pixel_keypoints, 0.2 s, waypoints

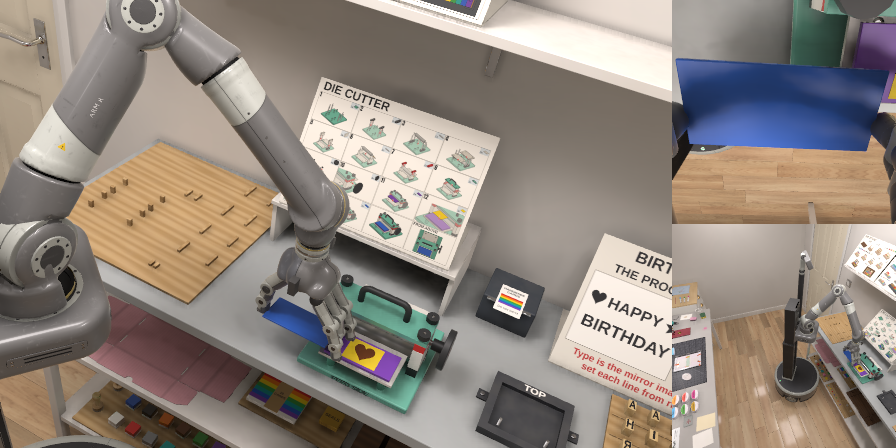R -68 188 1230, -14 79 60, 88 37 -28, 134, tips 0 -82 176, 30 94 176, 0 75 179, -30 94 176. Camera 1011, 15 -78 -60

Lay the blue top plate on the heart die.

R498588493458633493521681494t500516503i500500500m500477502r500500500
